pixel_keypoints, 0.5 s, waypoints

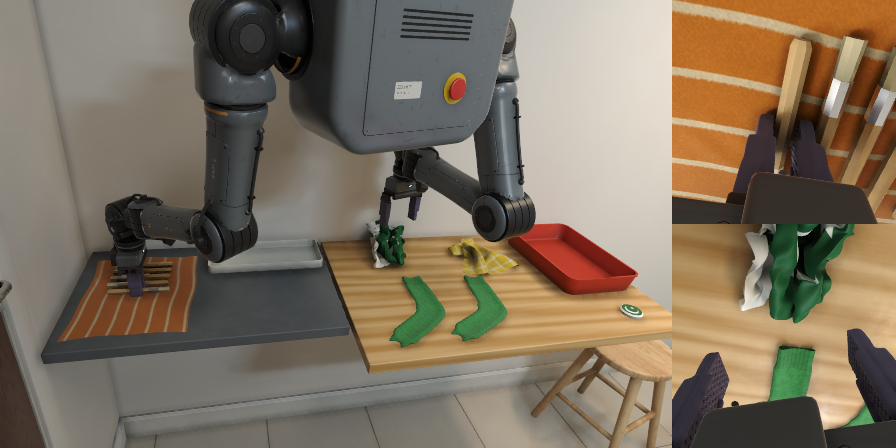R 177 -16 1247, -8 89 45, 84 -18 51, 94. L -498 162 1104, -7 89 45, -20 -45 87, 17. Base. Camera 687, 8 -89 -45

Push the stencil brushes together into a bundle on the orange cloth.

L295518496304567512299593480 B500500500
